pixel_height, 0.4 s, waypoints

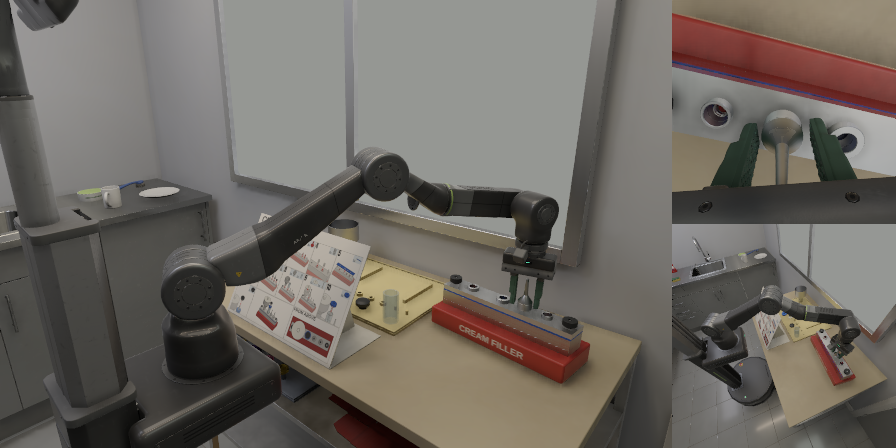R 436 533 990, 0 100 0, -85 0 52, 42. Base. Camera 665, -1 32 95, 100 2 0

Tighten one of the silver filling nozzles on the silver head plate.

R524299133501480499498 B500500500
